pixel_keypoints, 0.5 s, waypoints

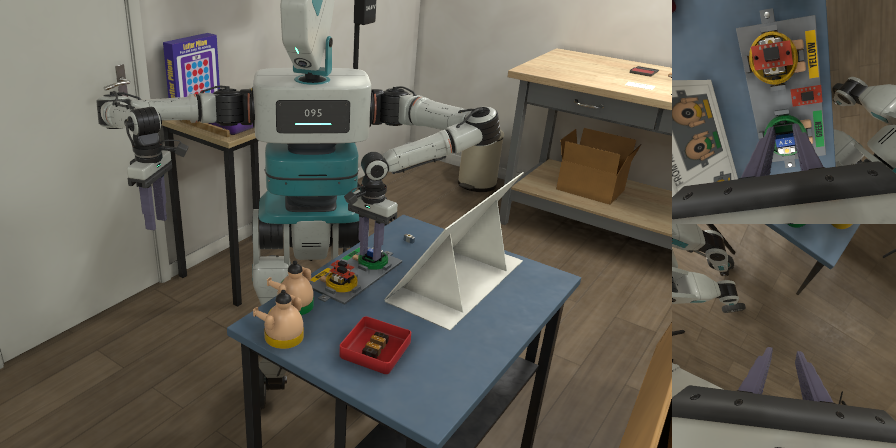R -450 -10 1666, -3 88 47, -27 44 -85, 43. L 94 79 1835, -2 88 47, -79 -30 53, 33. Base. Camera 979, 2 -88 -47

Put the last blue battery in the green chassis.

R316427500 L535488502526540500540549503 B500500500
